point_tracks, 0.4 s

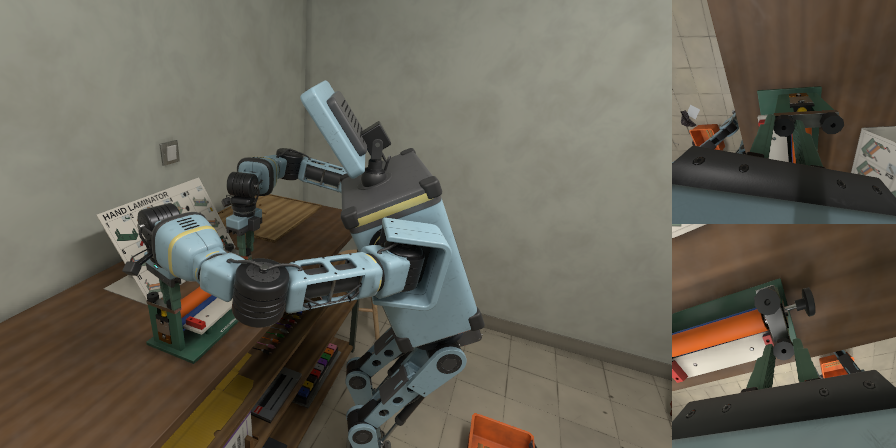R -275 78 1168, -5 91 41, 44 -35 83, 26. L -392 184 913, -5 91 41, -77 -30 57, 26. Base. Camera 719, 5 -91 -41
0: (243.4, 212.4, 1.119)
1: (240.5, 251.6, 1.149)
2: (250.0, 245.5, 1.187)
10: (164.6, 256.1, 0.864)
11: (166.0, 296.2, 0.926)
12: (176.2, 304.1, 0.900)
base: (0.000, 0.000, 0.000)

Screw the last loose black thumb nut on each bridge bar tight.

0: (243.0, 212.3, 1.119)
1: (241.7, 249.5, 1.161)
2: (247.4, 247.5, 1.175)
10: (165.2, 256.0, 0.865)
11: (170.7, 297.8, 0.921)
12: (172.3, 302.2, 0.906)
